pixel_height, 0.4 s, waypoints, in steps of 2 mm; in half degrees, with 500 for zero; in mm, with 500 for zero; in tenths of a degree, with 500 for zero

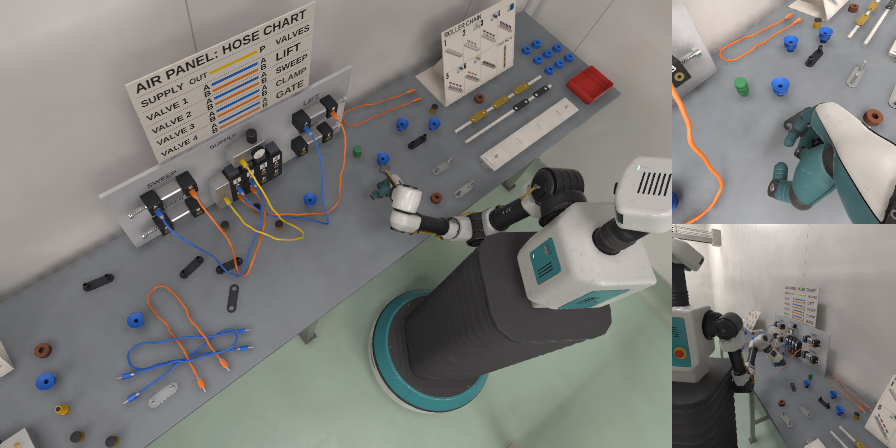R 280 1307 751, -52 84 15, 56 20 80, 11, tips 17 28 107, 17 66 108, 6 43 74, -10 40 66, -22 40 59. Base. Camera 2301, 10 90 43, 99 -11 0

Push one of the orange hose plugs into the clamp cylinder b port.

R375189497500500500499t500500500i500501500m500500500r500500501l500500499 B445455523
